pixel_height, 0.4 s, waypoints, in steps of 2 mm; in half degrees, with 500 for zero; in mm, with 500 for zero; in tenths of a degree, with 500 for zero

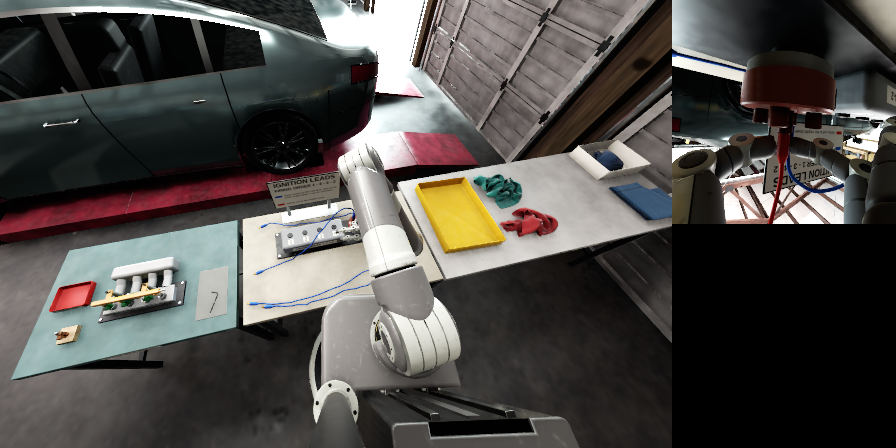R 103 846 572, -63 38 68, -72 4 -69, 13, tips 0 -21 156, 30 120 162, 0 16 160, -30 126 156. Base. Camera 1685, 0 84 54, 100 0 0

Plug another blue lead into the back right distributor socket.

R358216420500500500513t500495501i500504496m500508501r500499501 B500500500
